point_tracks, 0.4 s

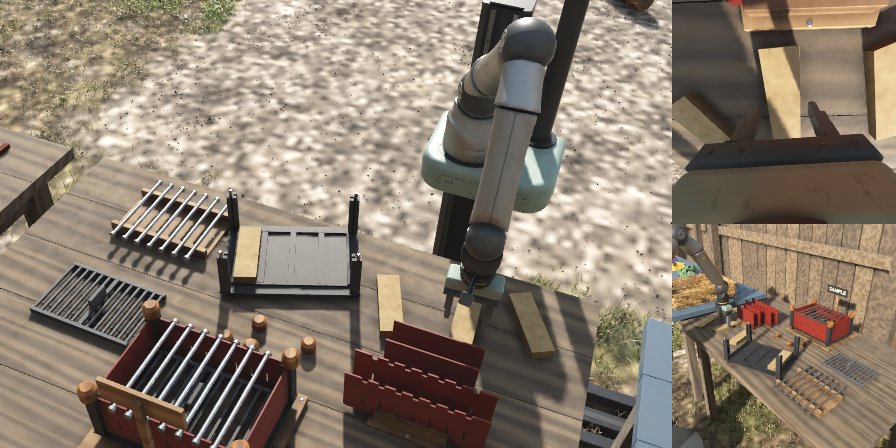R 272 192 1486, -3 73 68, -95 -24 20, 68. Base. Camera 1189, 3 -73 -68
0: (475.1, 276.3, 1.404)
1: (486.3, 320.9, 1.477)
2: (444.8, 309.8, 1.495)
base: (0.000, 0.000, 0.000)

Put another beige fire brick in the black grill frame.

0: (473.3, 283.7, 1.419)
1: (484.5, 327.5, 1.492)
2: (443.4, 316.4, 1.510)
